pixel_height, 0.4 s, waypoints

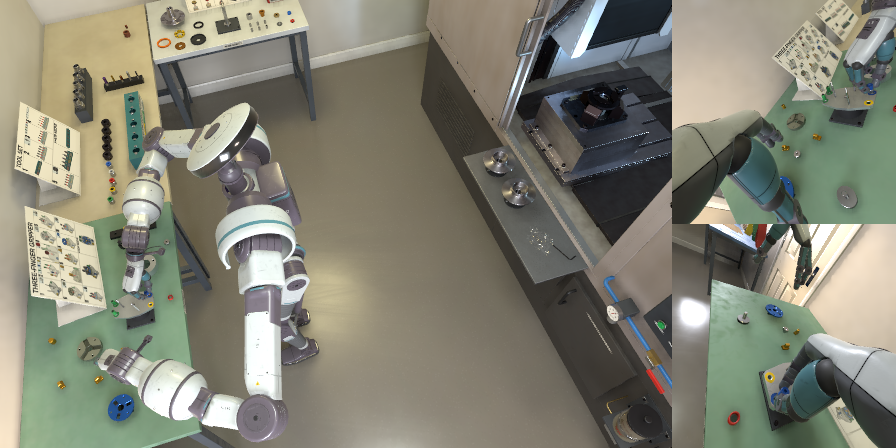R -817 1701 787, 2 100 0, -40 1 -91, 0, tips 22 44 153, 24 73 155, 9 56 78. L -779 1610 466, -1 100 0, 95 1 -31, 119, tips 21 14 152, 30 -130 154, 6 -130 154. Base. Camera 1805, -4 84 53, 100 5 0

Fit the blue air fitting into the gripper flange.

R146291102500500500499t501507498i501492498m500500500 L126368195 B500500500
